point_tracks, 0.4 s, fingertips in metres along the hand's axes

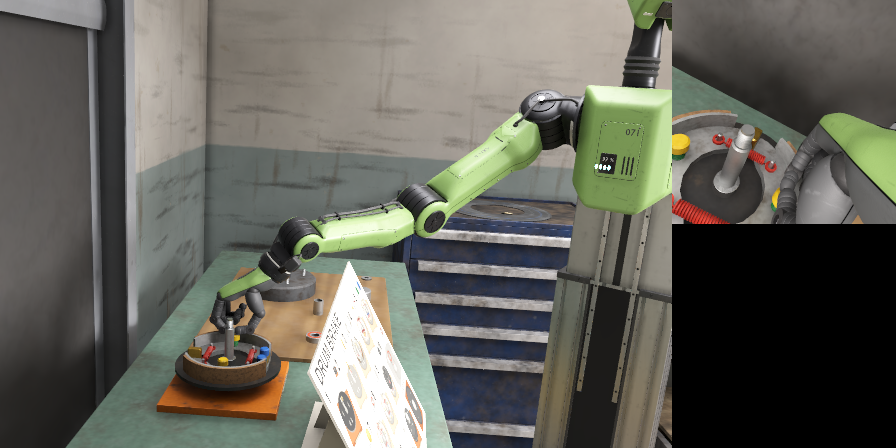R -191 212 1186, -10 99 7, -99 -11 2, 0, tips 17 39 104, 19 51 106, 6 43 72, -10 40 64. Base. Camera 1380, 6 -97 -22
0: (238.7, 273.2, 1.178)
1: (238.0, 337.2, 1.186)
2: (227.4, 336.1, 1.187)
3 thumb: (0.017, 0.039, 0.104)
4 index: (0.019, 0.051, 0.106)
5 middle: (0.006, 0.043, 0.072)
6 ring: (-0.010, 0.040, 0.064)
base: (0.000, 0.000, 0.000)

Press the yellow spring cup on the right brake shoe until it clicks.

0: (238.4, 279.7, 1.181)
1: (238.8, 343.3, 1.190)
2: (228.2, 342.3, 1.190)
3 thumb: (0.018, 0.046, 0.102)
4 index: (0.020, 0.045, 0.103)
5 middle: (0.006, 0.043, 0.067)
6 ring: (-0.010, 0.040, 0.059)
